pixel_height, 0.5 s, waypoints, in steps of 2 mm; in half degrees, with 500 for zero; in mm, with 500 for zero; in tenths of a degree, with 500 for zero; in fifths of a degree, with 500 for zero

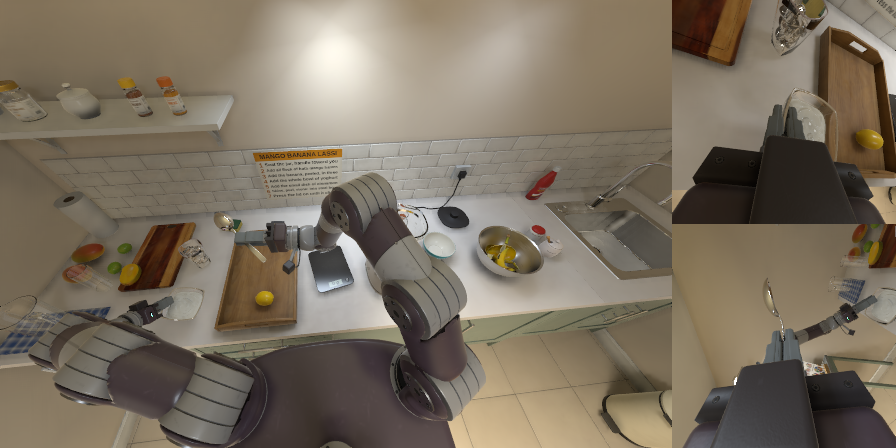R -253 480 358, -99 -7 -7, -9 97 25, 6. L -626 822 324, 11 65 75, 96 -27 9, 8. Base. Head -6 49. Camera 1862, 0 76 65, 100 0 0

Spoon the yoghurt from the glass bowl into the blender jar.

R240238691500500500494 L157260599500516474496 B500500500
